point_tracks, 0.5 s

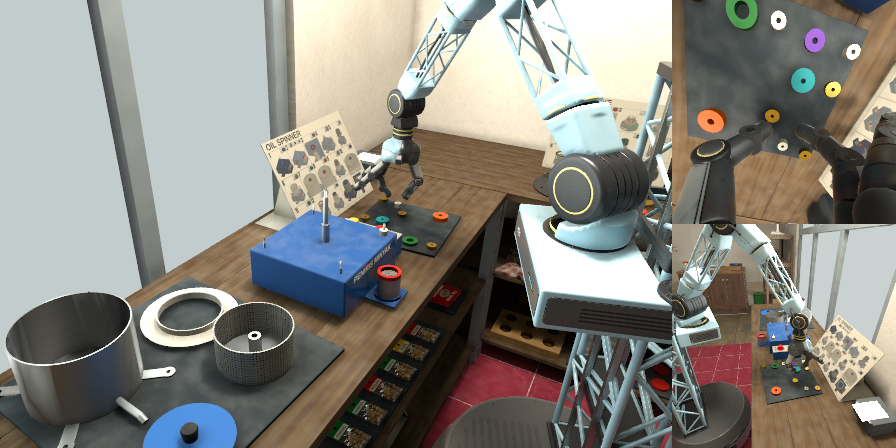R 187 -99 1620, -4 88 47, -97 -15 20, 31, tips 0 -28 175, 30 123 159, 0 26 178, -30 125 157. Base. Camera 755, 1 -89 -46
0: (399.8, 153.9, 1.564)
1: (404.2, 191.9, 1.615)
2: (387.9, 189.7, 1.625)
3: (0.000, -0.028, 0.175)
4: (0.030, 0.123, 0.159)
5: (0.000, 0.026, 0.178)
6: (-0.030, 0.125, 0.157)
base: (0.000, 0.000, 0.000)

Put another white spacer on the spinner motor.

0: (402.1, 154.5, 1.645)
1: (405.9, 190.7, 1.696)
2: (390.3, 188.4, 1.706)
3: (0.000, -0.029, 0.175)
4: (0.030, 0.125, 0.157)
6: (-0.030, 0.124, 0.157)
